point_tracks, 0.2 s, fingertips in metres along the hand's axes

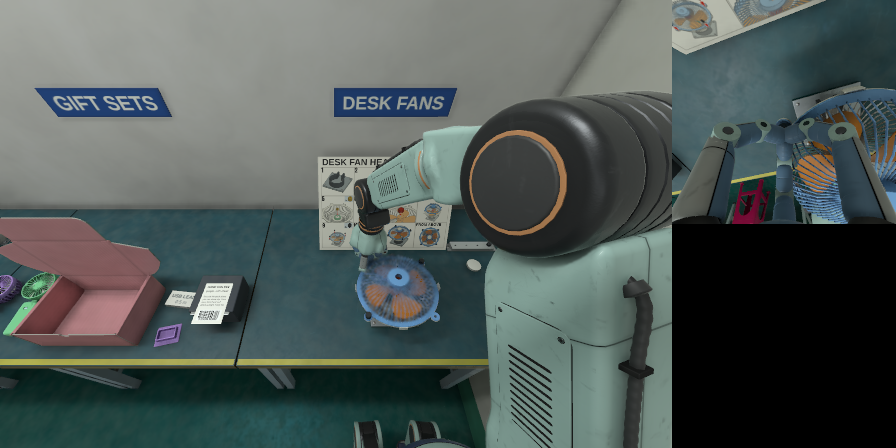R 83 106 698, 0 67 74, 68 54 -49, 0, tips 0 -5 131, 6 4 132, -6 4 131. Base. Camera 709, 0 -67 -74
0: (368.5, 233.2, 0.608)
1: (361.7, 258.2, 0.703)
2: (367.0, 262.5, 0.693)
3 thumb: (0.000, -0.005, 0.131)
4 index: (0.006, 0.004, 0.132)
5 middle: (-0.006, 0.004, 0.131)
base: (0.000, 0.000, 0.000)

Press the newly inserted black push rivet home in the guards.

0: (367.5, 237.2, 0.619)
1: (358.3, 259.1, 0.718)
2: (369.0, 268.1, 0.698)
3 thumb: (0.000, 0.014, 0.115)
4 index: (-0.020, -0.011, 0.104)
5 middle: (0.018, -0.011, 0.105)
